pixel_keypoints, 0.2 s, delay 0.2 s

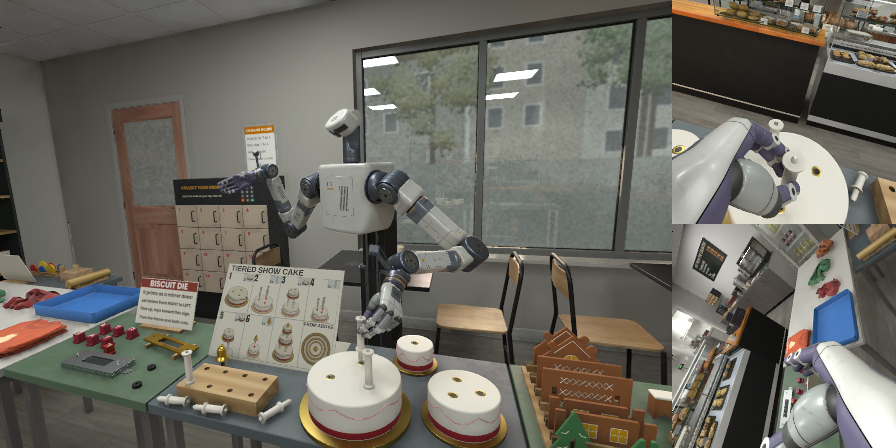R -469 -191 1548, -20 28 -94, -92 27 28, 96, tips 15 -12 123, 21 106 124, 4 106 125, -13 107 122, -28 104 102. L 67 263 871, -67 74 -3, -19 -13 97, 11, tips 15 -33 124, 23 -59 125, 6 -58 125, -10 -42 56, -22 -42 51. Base. Camera 588, -4 -99 -16

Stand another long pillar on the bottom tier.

R407429500 L556605503525657497527663509t500486496i500506498m500507497r500499500l500500500 B500500500
